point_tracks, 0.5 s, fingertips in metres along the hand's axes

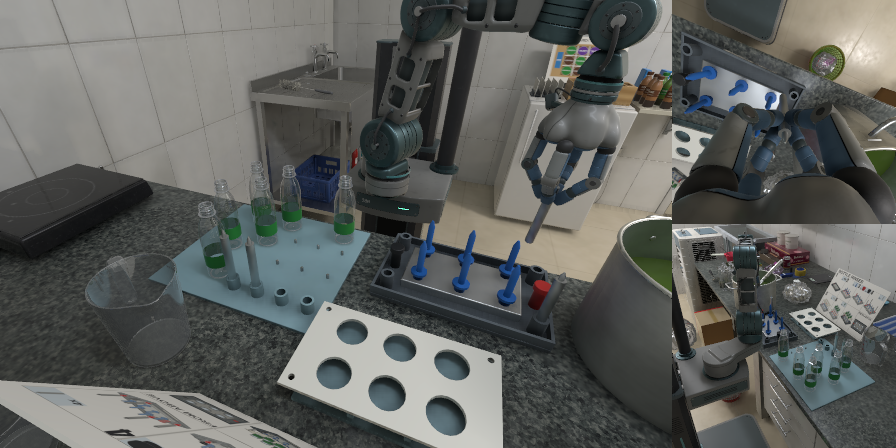R 383 -55 590, -2 83 55, 69 41 -59, 9, tips 0 -14 156, 15 0 156, 0 14 157, -14 0 156. Base. Camera 484, 1 -84 -55
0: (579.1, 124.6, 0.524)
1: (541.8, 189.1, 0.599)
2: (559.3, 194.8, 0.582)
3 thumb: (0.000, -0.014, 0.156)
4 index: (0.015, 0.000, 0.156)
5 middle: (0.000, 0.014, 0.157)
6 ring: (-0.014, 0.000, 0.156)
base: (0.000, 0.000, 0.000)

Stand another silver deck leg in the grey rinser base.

0: (589.5, 152.1, 0.535)
1: (554.9, 213.6, 0.606)
2: (567.2, 217.7, 0.594)
3 thumb: (0.000, 0.008, 0.142)
4 index: (-0.018, 0.000, 0.133)
5 middle: (0.000, -0.021, 0.131)
6 ring: (0.019, 0.000, 0.133)
